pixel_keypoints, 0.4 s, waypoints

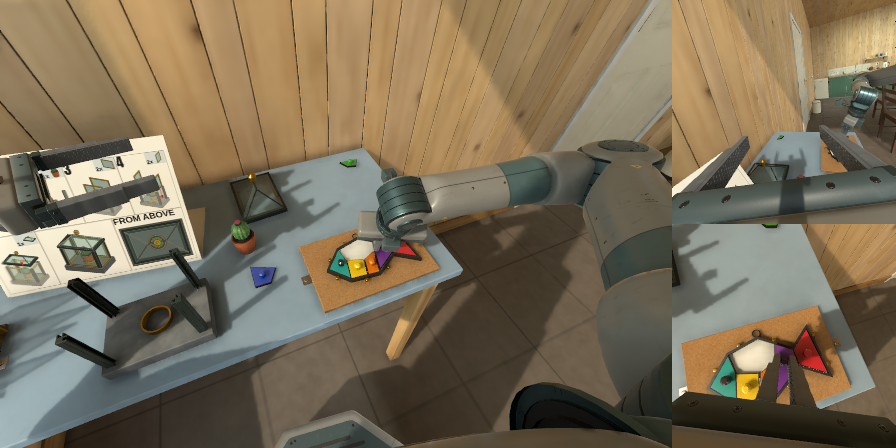R 112 53 690, 3 33 94, 100 5 -5, 15. L -334 -101 473, 75 -40 53, 66 57 -49, 128. Camera 600, 0 -66 -75

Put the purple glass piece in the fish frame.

R552511507541533506549533507 L206443500314442500287379500
